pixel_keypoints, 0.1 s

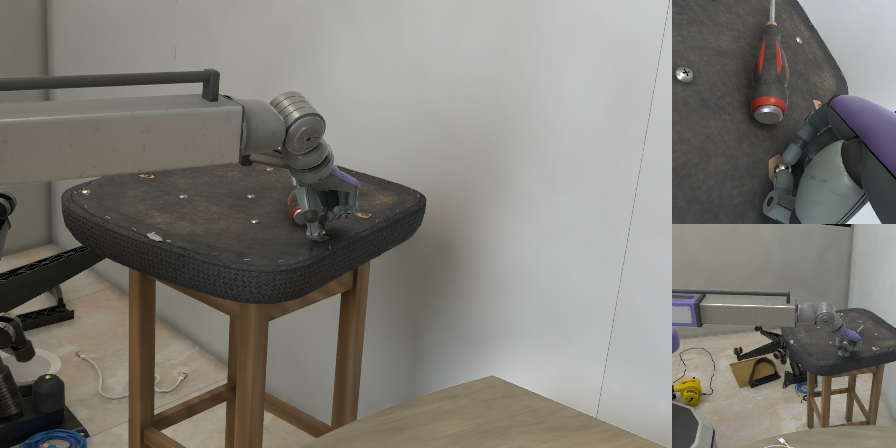R -21 20 1608, 6 95 31, 34 -31 89, 0, tips 17 37 103, 19 57 102, 7 35 83, -9 31 75, -18 31 67. Camera 783, 7 -93 -35

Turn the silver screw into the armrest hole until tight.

R487406499479523502489520499t500502499i500497500m500500497r500499497l501500499
